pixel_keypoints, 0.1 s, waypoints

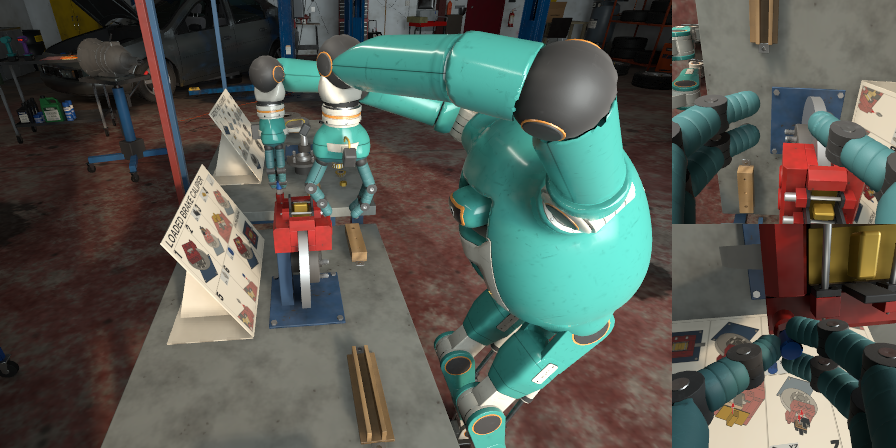R -134 -99 955, 5 91 40, 10 40 -91, 0, tips 0 -9 144, 12 9 146, -12 6 146. L 9 -29 707, 0 87 49, -100 5 -8, 30, tips 0 24 145, 12 -23 147, -12 -23 147. Base. Camera 686, -1 -87 -49

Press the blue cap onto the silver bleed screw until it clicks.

R436361504442436507442442500t500508496i500491496m500496498 L504372501488474501519473501t500500500i500500500m500500500 B501500500
